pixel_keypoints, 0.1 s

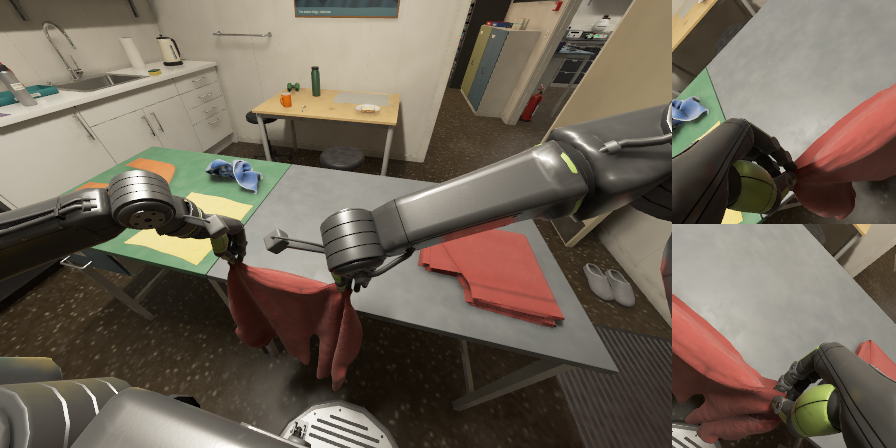R 14 127 450, -3 84 54, 15 -54 83, 0, tips 18 47 121, 21 60 127, 5 53 124, -13 50 122, -27 52 109. L -230 80 499, -6 83 56, -34 51 -79, 0, tips 18 -47 121, 23 -59 126, 3 -52 123, -12 -50 122, -28 -52 109. Base. Head 15 44. Camera 1332, 0 -72 -69

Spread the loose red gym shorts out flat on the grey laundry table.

R510531559506603553508591551t503532480i498472487m500491496r500500500l500500500 L392493553400561548406552546t503469481i497525488m501506496r500500500l500500500
